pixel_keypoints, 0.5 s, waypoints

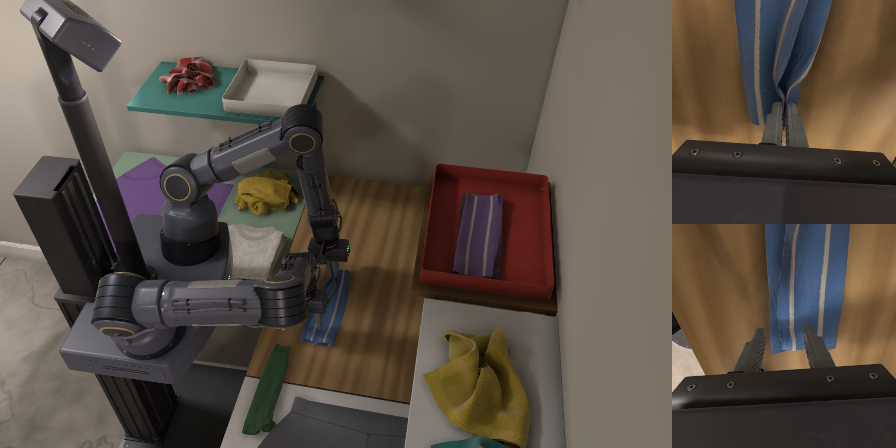R -72 265 1683, 8 72 68, 97 9 -21, 44. L -7 142 1833, 13 73 67, -97 -6 25, 4. Base. Camera 2154, -2 -71 -70

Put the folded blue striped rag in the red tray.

R468611512462650511484656510 L491527501492570501502572500 B500500500
